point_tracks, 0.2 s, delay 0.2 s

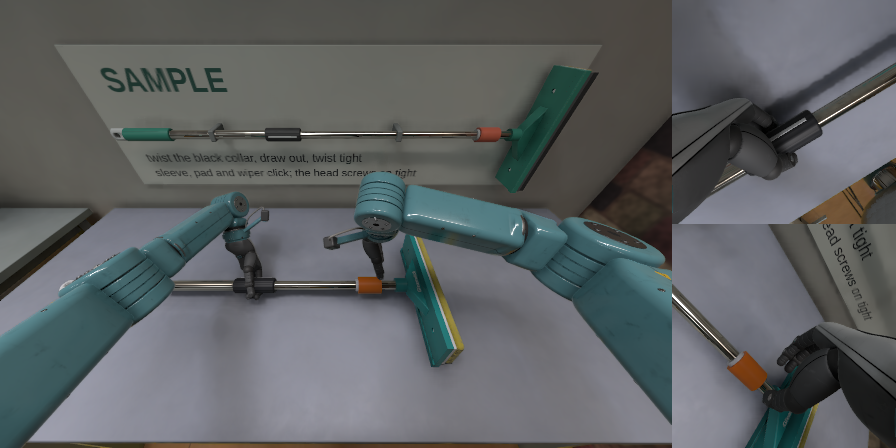R 94 93 504, 22 87 45, 2 -46 89, 39, tips 15 20 124, 21 74 125, 4 74 125. L -202 168 542, 24 79 -56, -2 -57 -82, 1, tips 15 -40 122, 20 -60 124, 4 -52 122. Base. Head 0 41. Camera 532, 0 -75 -66
0: (368.3, 217.7, 0.450)
1: (378.7, 273.3, 0.477)
2: (374.9, 256.7, 0.530)
3: (0.015, 0.020, 0.124)
4: (0.021, 0.074, 0.125)
5: (0.004, 0.074, 0.125)
10: (249.9, 249.8, 0.609)
11: (250.0, 290.9, 0.533)
12: (252.8, 293.8, 0.551)
13: (0.015, -0.040, 0.122)
14: (0.020, -0.060, 0.124)
15: (0.004, -0.052, 0.122)
base: (0.000, 0.000, 0.000)
head: (0.001, 0.720)

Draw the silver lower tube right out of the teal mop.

0: (368.4, 217.7, 0.449)
1: (378.8, 273.3, 0.477)
2: (374.9, 256.7, 0.529)
3: (0.015, 0.019, 0.124)
10: (249.7, 250.1, 0.608)
11: (249.7, 291.2, 0.532)
12: (252.3, 293.9, 0.548)
13: (0.018, -0.056, 0.116)
14: (0.020, -0.041, 0.117)
15: (0.005, -0.049, 0.120)
